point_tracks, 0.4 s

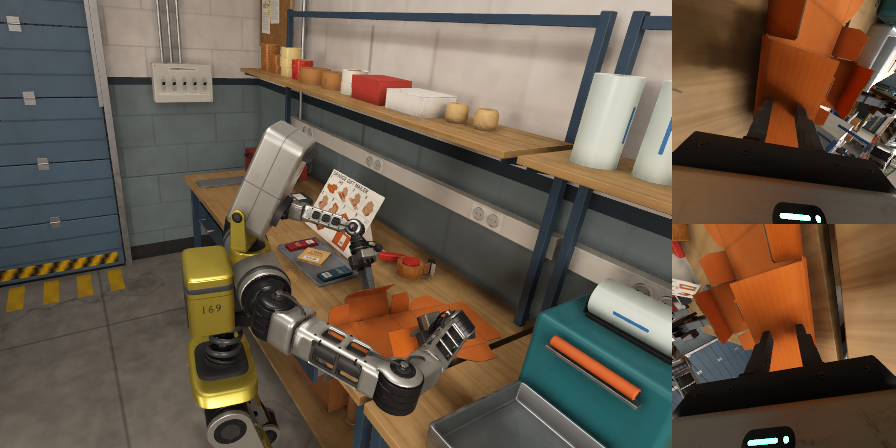R 227 329 1224, -31 41 85, 25 90 -35, 33. L 110 212 1470, 21 94 -26, 34 -32 -89, 33. Base. Camera 890, 7 -91 -41
0: (438.2, 332.3, 1.121)
1: (413.2, 331.6, 1.233)
2: (419.2, 350.5, 1.214)
10: (359.8, 251.8, 1.501)
11: (371.2, 284.6, 1.446)
12: (364.8, 287.7, 1.493)
base: (0.000, 0.000, 0.000)

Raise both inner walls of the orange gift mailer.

0: (437.3, 332.1, 1.124)
1: (412.5, 331.3, 1.235)
2: (418.5, 350.2, 1.217)
10: (360.1, 252.4, 1.499)
11: (371.5, 285.2, 1.445)
12: (365.1, 288.2, 1.492)
